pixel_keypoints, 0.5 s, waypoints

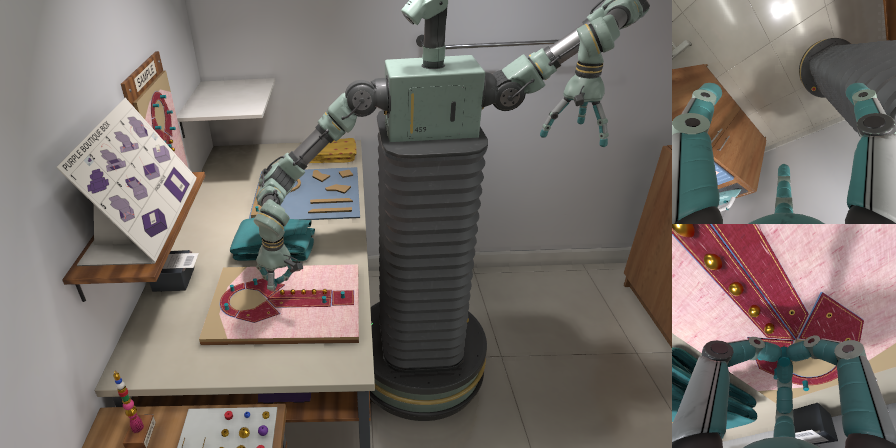R -179 176 1565, -3 79 61, -91 23 -35, 7, tips 0 -12 131, 11 6 131, -9 6 131. L 626 -243 1392, 5 83 55, -100 5 2, 142, tips 0 82 147, 71 -41 147, -71 -41 147. Base. Camera 1073, -5 -84 -55

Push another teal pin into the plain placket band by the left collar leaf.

R442562500447608498440610500t500510492i486493489m508493495 L746293500706363500768358500 B500500500
